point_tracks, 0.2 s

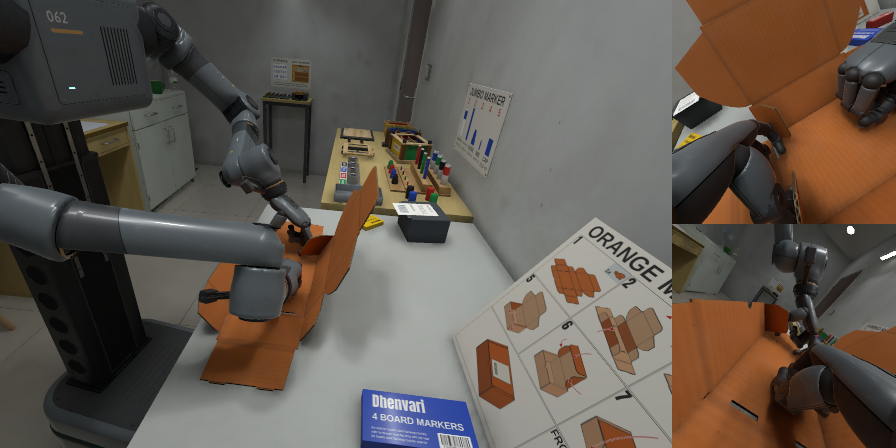R -114 150 670, -2 68 74, 16 -73 67, 0, tips 37 66 99, 25 46 64, 6 40 65, -13 38 60. L -118 65 794, -21 93 29, -97 -22 1, 32, tips 17 -13 110, 27 -80 112, 6 -44 75, -13 -40 67. Base. Camera 1249, 8 -88 -47
0: (272.9, 261.2, 0.581)
1: (278.9, 299.6, 0.663)
2: (281.5, 291.1, 0.676)
3: (0.037, 0.066, 0.099)
4: (0.025, 0.046, 0.064)
5: (0.006, 0.040, 0.065)
6: (-0.013, 0.038, 0.060)
10: (295.6, 203.0, 0.758)
11: (276.8, 247.0, 0.794)
12: (297.5, 251.8, 0.793)
13: (0.017, -0.013, 0.110)
14: (0.027, -0.080, 0.112)
15: (0.006, -0.044, 0.075)
16: (-0.013, -0.040, 0.067)
base: (0.000, 0.000, 0.000)

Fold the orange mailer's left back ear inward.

0: (272.1, 266.1, 0.587)
1: (278.3, 303.8, 0.668)
2: (280.9, 295.4, 0.682)
3: (0.036, 0.062, 0.103)
4: (0.025, 0.045, 0.065)
6: (-0.013, 0.037, 0.060)
10: (301.9, 207.8, 0.742)
11: (279.0, 250.4, 0.779)
12: (300.0, 256.7, 0.781)
15: (0.006, -0.043, 0.075)
16: (-0.013, -0.040, 0.068)
